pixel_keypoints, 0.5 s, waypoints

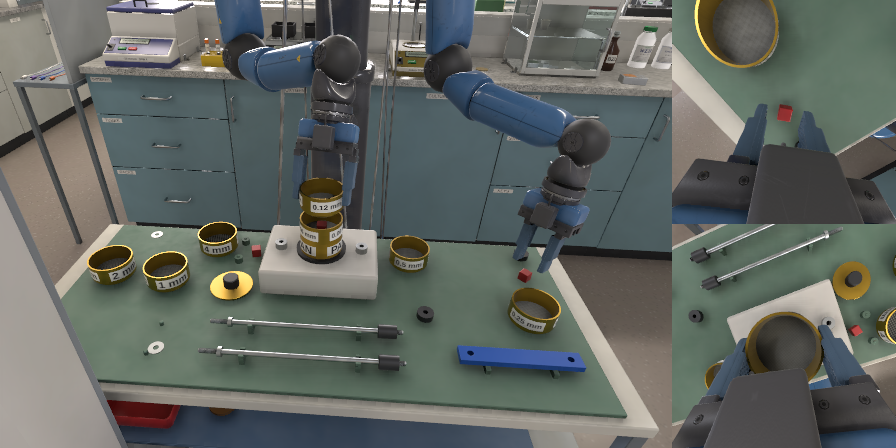R -24 -50 737, -12 98 16, -97 -15 18, 75. L 363 64 794, -18 88 43, -64 -44 63, 38. Base. Camera 547, 2 -83 -56

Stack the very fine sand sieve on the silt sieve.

R493367515509475516462465514 L715473516677548513703569518 B500500500
